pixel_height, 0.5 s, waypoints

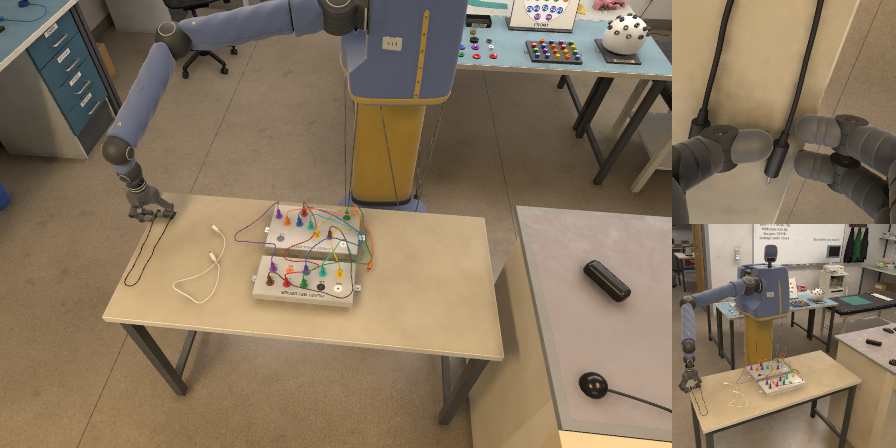R -674 1247 1083, -1 99 11, -100 0 -9, 15, tips 0 -20 158, 15 17 158, -15 19 160. Base. Camera 1249, 0 77 64, 100 0 0

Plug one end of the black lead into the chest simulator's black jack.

R156215000501500500503t500499501i500503504m500501500 B500500500
